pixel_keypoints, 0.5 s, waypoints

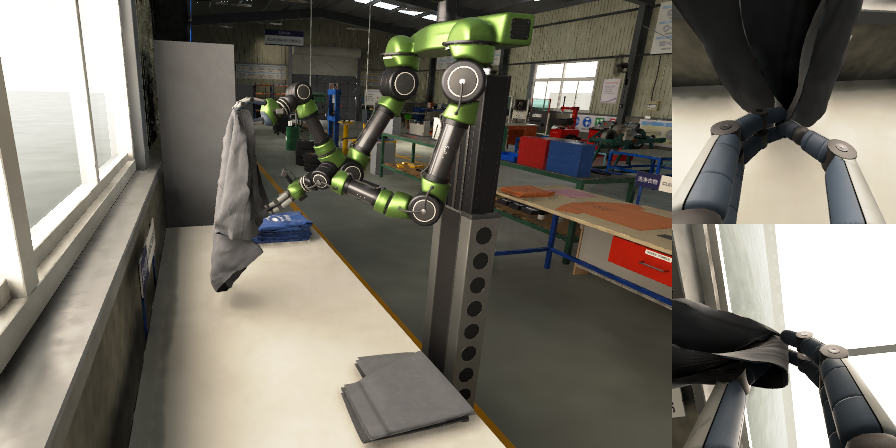R -316 -369 1451, -81 9 -58, 8 -96 -25, 0, tips 0 -5 145, 12 5 148, -12 4 147. L -230 -55 1545, -83 56 5, -13 -28 95, 0, tips 0 2 140, 12 -6 144, -12 -6 144. Base. Camera 746, 3 -96 -28

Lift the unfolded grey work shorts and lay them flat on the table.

R435332501401334502401324502t500532478i500473484m500474485 L461447493433475492433477492t500482488i500517491m500518491 B500500500
